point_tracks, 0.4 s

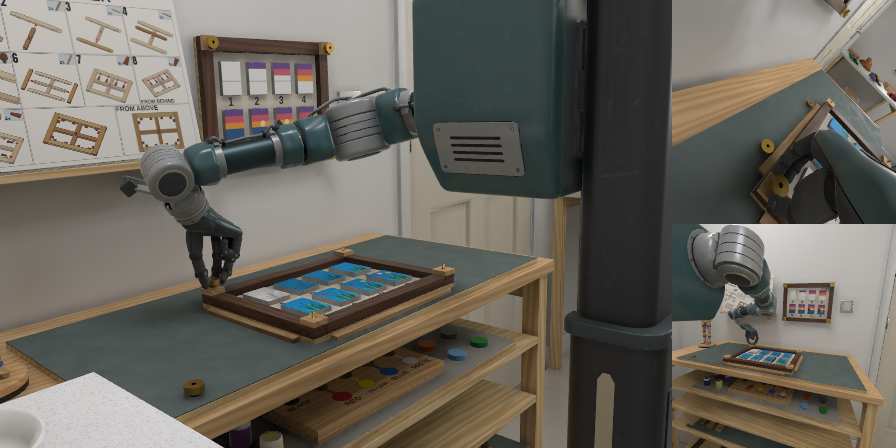R -216 94 1086, 3 98 19, 48 -18 86, 18, tips 15 31 124, 24 64 125, 7 64 125, -10 42 56, -22 42 51. Base. Camera 357, -4 -98 -19
0: (206.2, 208.9, 1.063)
1: (203.8, 279.6, 1.069)
2: (218.0, 274.0, 1.102)
3: (0.015, 0.031, 0.124)
4: (0.024, 0.064, 0.125)
5: (0.007, 0.064, 0.125)
6: (-0.010, 0.042, 0.056)
7: (-0.022, 0.042, 0.051)
base: (0.000, 0.000, 0.000)

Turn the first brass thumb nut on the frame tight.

0: (206.6, 208.5, 1.064)
1: (207.4, 278.2, 1.076)
2: (215.3, 274.6, 1.097)
3: (0.016, 0.036, 0.123)
4: (0.023, 0.061, 0.125)
5: (0.007, 0.061, 0.124)
6: (-0.011, 0.042, 0.056)
7: (-0.021, 0.041, 0.051)
